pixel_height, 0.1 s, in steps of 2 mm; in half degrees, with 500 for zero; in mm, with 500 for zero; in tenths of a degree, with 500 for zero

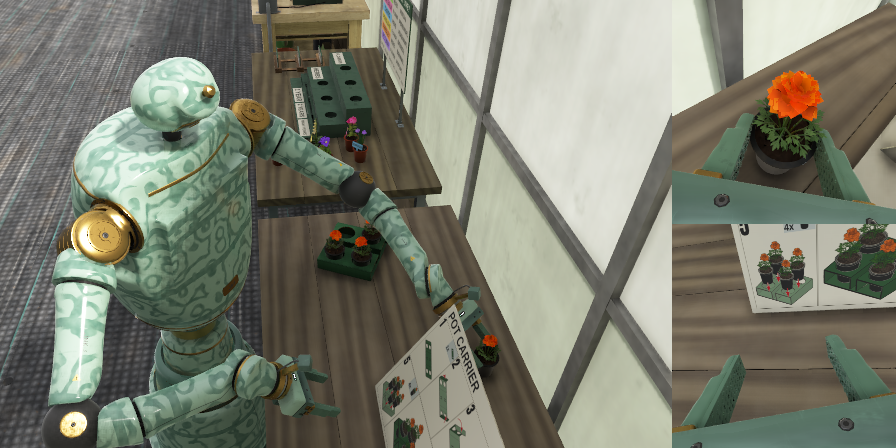R -13 1014 689, 72 65 24, 31 0 -95, 74. L 347 1064 831, 59 54 -59, -71 1 -71, 54. Base. Camera 1919, 0 63 77, 100 -1 0

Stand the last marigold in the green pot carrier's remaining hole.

R326393453500500500500 L484354427500500500497
